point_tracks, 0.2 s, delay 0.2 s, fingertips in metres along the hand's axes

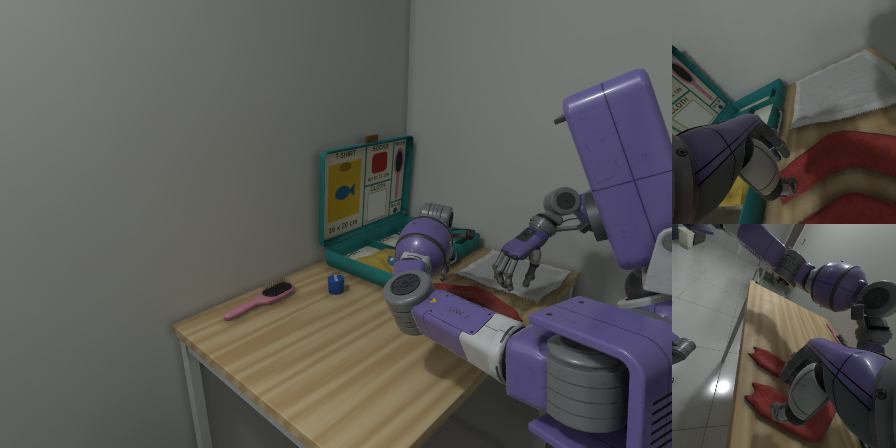R 447 146 1047, 0 95 31, -96 9 -28, 35, tips 15 23 124, 21 73 125, 4 75 125, -13 74 122. L 295 132 1173, 4 93 36, -33 35 -88, 32, tips 15 -25 124, 21 -70 125, 4 -73 125, -12 -73 122. Base. Camera 581, -2 -94 -33
0: (524.0, 236.5, 1.009)
1: (526.4, 281.0, 1.055)
2: (507.5, 283.8, 1.039)
3 thumb: (0.015, 0.023, 0.124)
4 index: (0.021, 0.073, 0.125)
5 middle: (0.004, 0.075, 0.125)
6 ring: (-0.013, 0.074, 0.122)
10: (444.5, 230.5, 1.130)
11: (441.2, 275.2, 1.150)
12: (443.3, 266.8, 1.196)
13 thumb: (0.015, -0.025, 0.124)
14 index: (0.021, -0.070, 0.125)
15 middle: (0.004, -0.073, 0.125)
16 ring: (-0.012, -0.073, 0.122)
base: (0.000, 0.000, 0.000)

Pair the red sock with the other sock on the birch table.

0: (511.1, 250.4, 1.028)
1: (512.4, 293.3, 1.074)
2: (496.8, 296.8, 1.057)
3 thumb: (0.015, 0.025, 0.124)
4 index: (0.021, 0.070, 0.125)
5 middle: (0.004, 0.072, 0.125)
6 ring: (-0.013, 0.072, 0.122)
10: (446.3, 238.5, 1.146)
11: (443.2, 281.8, 1.170)
12: (444.9, 274.3, 1.209)
13 thumb: (0.015, -0.029, 0.123)
14 index: (0.021, -0.068, 0.125)
15 middle: (0.004, -0.072, 0.125)
16 ring: (-0.012, -0.071, 0.122)
